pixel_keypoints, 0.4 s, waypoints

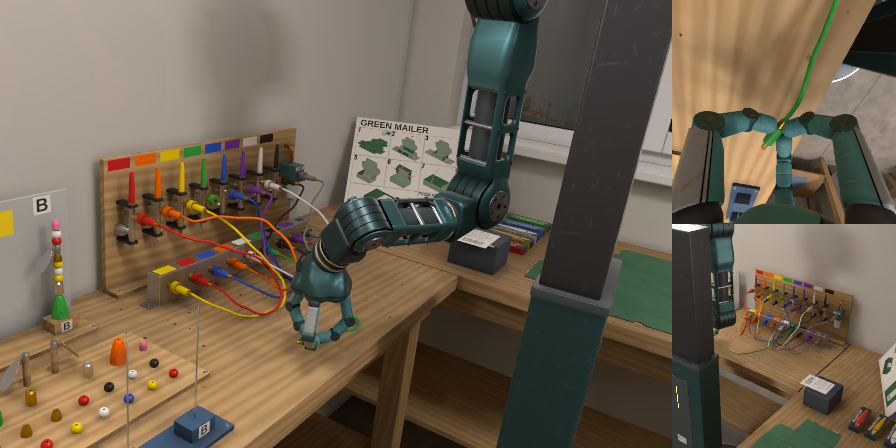R -34 198 1013, -10 94 32, 72 29 -63, 8, tips 0 -18 136, 6 4 135, -10 6 134. Base. Camera 1403, 10 -94 -32

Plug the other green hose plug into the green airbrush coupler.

R475463590467555586471561588t500509495i492494492m507496494
